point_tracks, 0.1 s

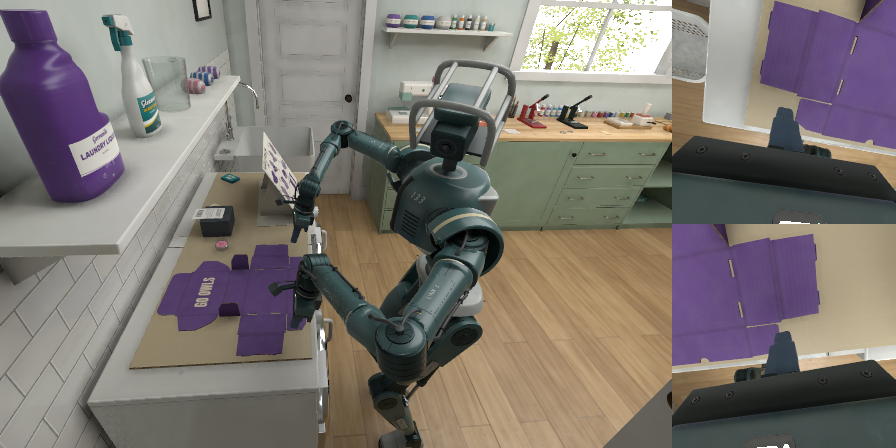R -151 54 1239, -30 82 48, -16 -54 82, 0. L -112 269 930, -30 80 51, -9 -56 82, 0. Base. Camera 1671, 4 -83 -55
0: (301.7, 210.2, 1.181)
1: (293.4, 239.6, 1.230)
2: (293.0, 236.4, 1.247)
10: (305.0, 291.1, 0.868)
11: (293.8, 319.2, 0.938)
12: (293.8, 325.0, 0.921)
base: (0.000, 0.000, 0.000)

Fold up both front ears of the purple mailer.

0: (302.8, 216.5, 1.201)
1: (294.6, 244.9, 1.252)
2: (294.6, 241.7, 1.269)
10: (305.0, 295.8, 0.889)
11: (293.9, 322.8, 0.959)
12: (293.9, 328.6, 0.942)
